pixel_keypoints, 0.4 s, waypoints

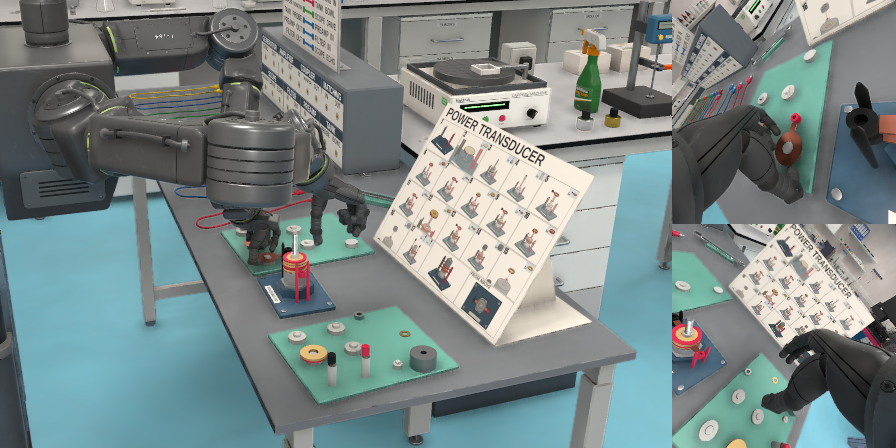R 1 15 1351, -2 91 42, 82 -23 53, 54, tips 13 6 104, 20 72 105, 5 72 106, -8 34 55, -18 33 50. L -135 67 1641, -2 91 41, -37 37 -85, 32, tips 12 -8 91, 13 -70 92, 6 -36 62, -8 -33 55, -18 -33 50. Base. Camera 753, 2 -91 -41

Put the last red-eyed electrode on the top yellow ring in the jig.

R501406500481521501517505499t500501500i500499500m500499500r500500499l500500500 L428464500424558502434544498t501495499i501504500m500500500r500500500l500500499 B500500500
